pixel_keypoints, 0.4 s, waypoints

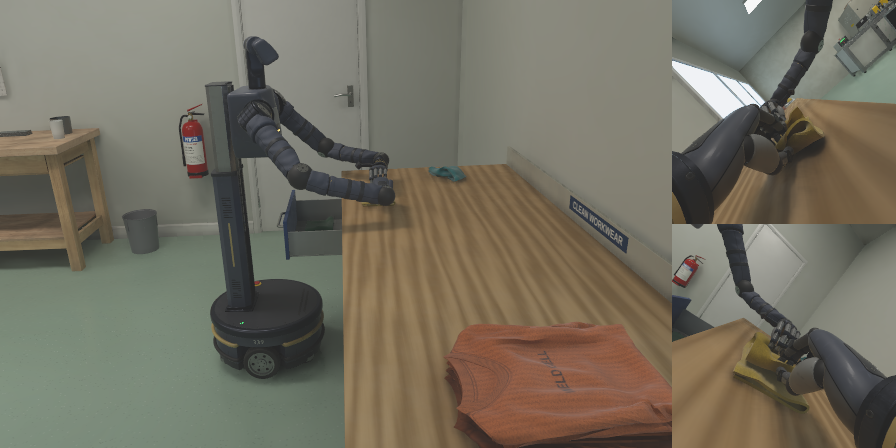R 167 -114 2199, 4 42 91, -2 -91 42, 2, tips 16 44 121, 21 61 125, 4 60 125, -13 56 122, -28 57 109. L 164 -147 2310, -2 92 -40, 22 39 89, 13, tips 16 -37 122, 21 -63 124, 4 -66 124, -12 -64 121, -27 -66 109. Base. Camera 1490, -4 -94 -34

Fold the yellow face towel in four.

R541434500541458501540454499t501505498i500491497m500496498r500500500l500501500 L537409501538447498537444503t501495499i499505499m500503500r500503500l500504500 B500500500
